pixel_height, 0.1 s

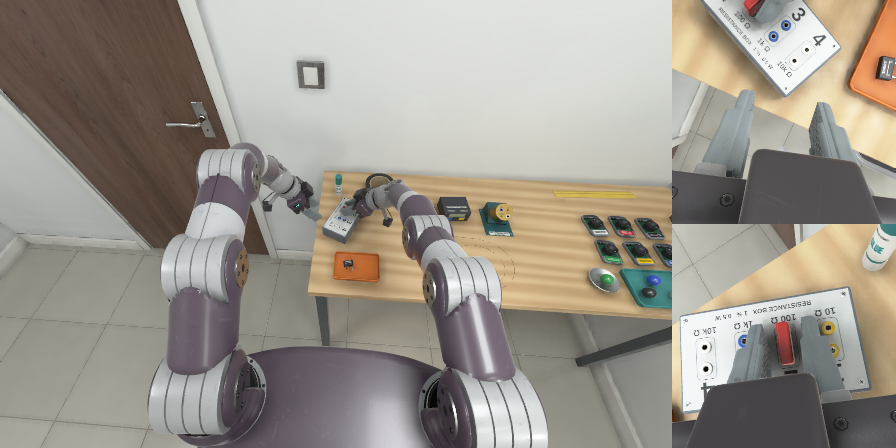R 40 777 647, -62 71 33, 47 0 88, 28. L -67 713 585, 49 87 11, 19 2 -98, 46. Camera 850, 0 80 60, 100 0 0

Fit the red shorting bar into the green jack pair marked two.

R347206080500500500500 L314209137
